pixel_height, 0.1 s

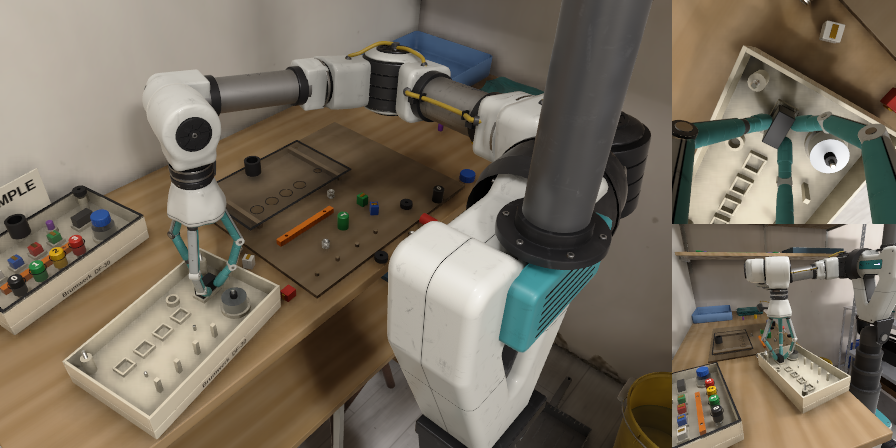R -202 663 647, -3 100 -2, 84 1 -54, 18, tips 0 -19 199, 12 7 199, -11 7 199. Base. Camera 711, 0 64 77, 100 0 0

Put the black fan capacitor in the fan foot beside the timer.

R208284044500500500485t500507498i498495499m502495499 B500500500
